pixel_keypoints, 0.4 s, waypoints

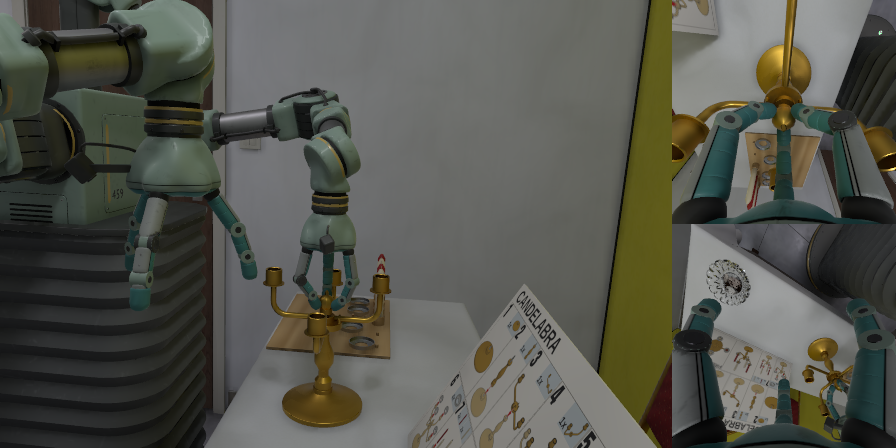R -176 54 553, -4 98 17, 10 -17 98, 142, tips 0 -82 147, 71 41 147, -71 41 147. L -16 127 842, -4 98 17, -87 5 -48, 21, tips 0 18 146, 16 -9 146, -17 -10 146. Base. Camera 464, 4 -98 -17

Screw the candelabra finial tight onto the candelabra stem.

R339409502306605502367547501 L493505501483608521497612482t500479489i475516483m524513484 B500500500
